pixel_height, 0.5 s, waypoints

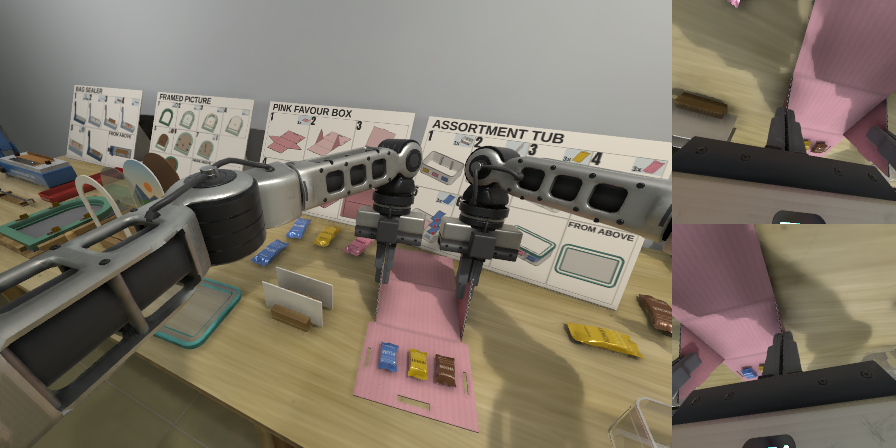R 220 354 334, -8 95 -29, 96 0 -27, 2. L 85 353 372, -8 95 -29, 96 -1 -27, 2. Base. Camera 403, 0 54 84, 100 0 0

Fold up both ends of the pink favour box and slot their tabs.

R466281069536500490503 L382267069536500490503 B500500500
